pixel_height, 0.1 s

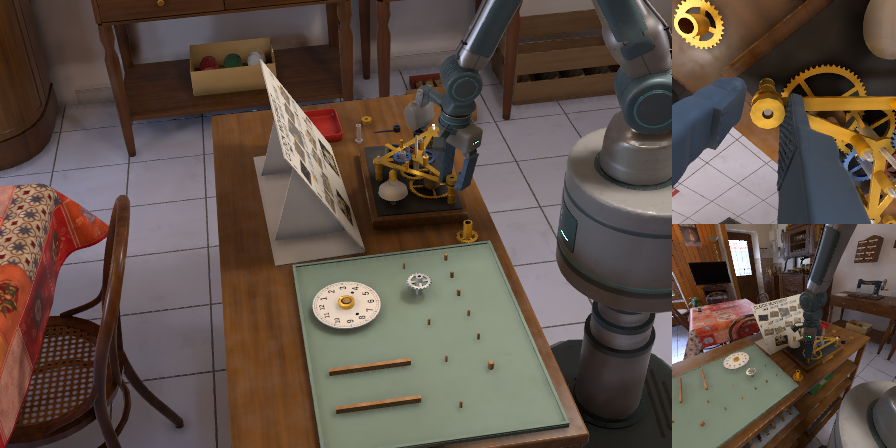R 189 1145 1636, -7 99 7, -67 -10 74, 31. Base. Camera 1242, -3 61 79, 100 5 0

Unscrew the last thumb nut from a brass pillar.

R447175097500504500469 B500500500
